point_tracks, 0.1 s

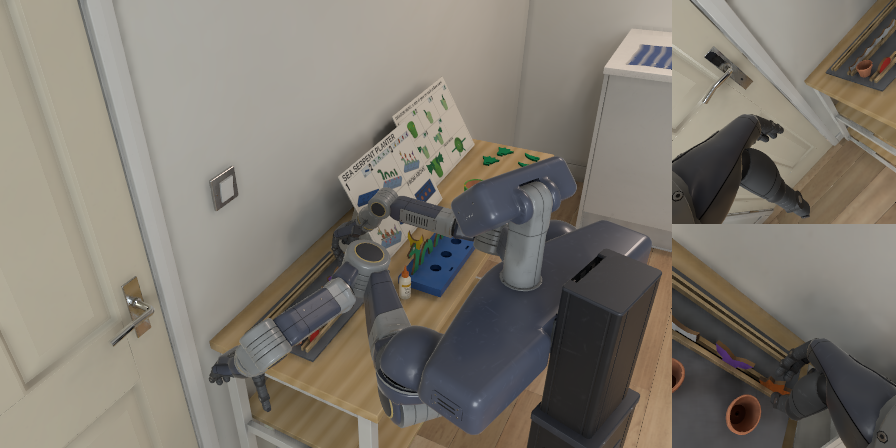R 33 98 1814, 5 84 54, -85 -24 46, 22, tips 15 28 124, 23 66 126, 6 65 125, -10 40 66, -22 39 60. L -174 327 1234, 5 84 55, 69 37 -63, 96, tips 15 12 123, 21 -106 124, 4 -106 125, -13 -107 122, -28 -104 102. Base. Camera 1891, -5 -83 -55
0: (344.6, 222.0, 1.749)
1: (352.7, 258.6, 1.804)
2: (340.3, 254.7, 1.823)
3: (0.015, 0.028, 0.124)
4: (0.023, 0.066, 0.126)
5: (0.006, 0.065, 0.125)
6: (-0.010, 0.040, 0.066)
7: (-0.022, 0.039, 0.060)
10: (238.9, 343.9, 1.168)
11: (265.2, 404.3, 1.197)
12: (230.1, 373.1, 1.270)
13: (0.015, 0.012, 0.123)
14: (0.021, -0.106, 0.124)
15: (0.004, -0.106, 0.125)
16: (-0.013, -0.107, 0.122)
17: (-0.028, -0.104, 0.102)
base: (0.000, 0.000, 0.000)

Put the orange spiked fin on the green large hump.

0: (344.6, 223.9, 1.752)
1: (352.6, 260.4, 1.807)
2: (340.3, 256.5, 1.826)
3: (0.015, 0.029, 0.125)
4: (0.023, 0.065, 0.125)
5: (0.006, 0.066, 0.125)
6: (-0.011, 0.040, 0.066)
7: (-0.021, 0.039, 0.059)
10: (238.8, 344.0, 1.168)
11: (265.2, 404.4, 1.197)
12: (230.0, 373.1, 1.270)
